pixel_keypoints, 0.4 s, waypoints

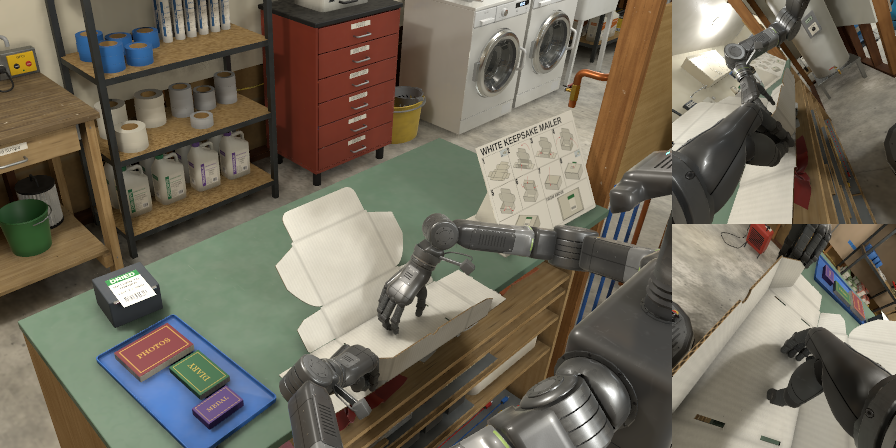R 161 219 1481, 2 79 61, -78 39 -49, 63, tips 15 8 124, 21 86 125, 4 86 125, -12 87 122, -28 88 109. L 64 320 1282, 21 61 76, -60 70 -40, 0, tips 14 -51 120, 22 -48 125, 4 -49 124, -12 -50 122, -27 -53 109. Base. Camera 1869, 1 -84 -54

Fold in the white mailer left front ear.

R571589504582634503558658507t500500500i499496501m500500500l500501500 L522657550533703546539692545t498509502i501498501m500499500r500500500l500499500 B500500500
